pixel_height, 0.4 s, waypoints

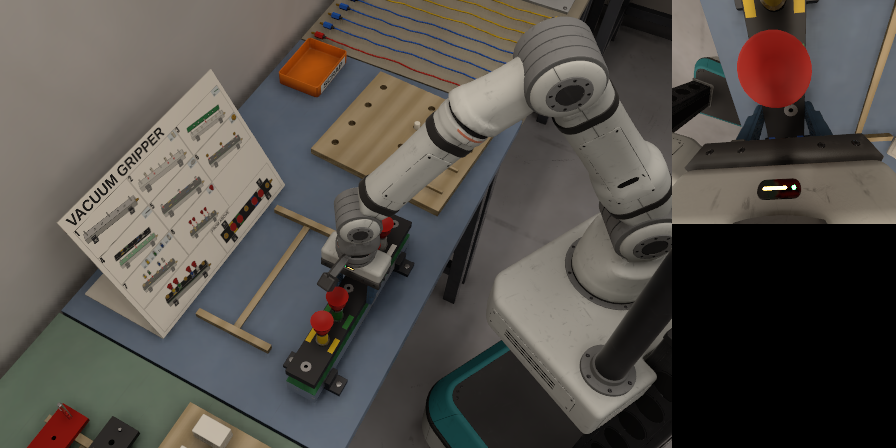R 34 1092 646, 0 100 0, -88 0 47, 56. Base. Camera 1177, 0 81 59, 100 0 0

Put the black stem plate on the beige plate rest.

R337272115500500500490 B501500500
